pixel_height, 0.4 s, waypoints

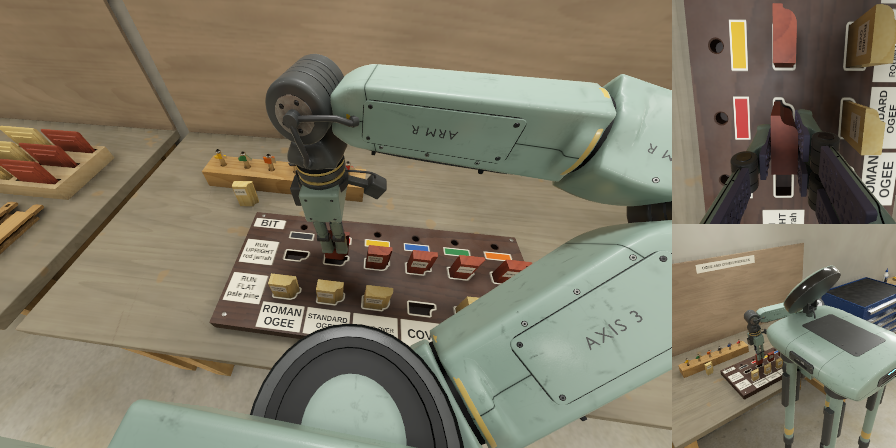R -1 369 259, 11 99 -3, -13 -1 -99, 18. Base. Head 9 52. Camera 471, 0 78 62, 100 0 0

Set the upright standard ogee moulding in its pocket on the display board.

R334239098500500500482 B500500500
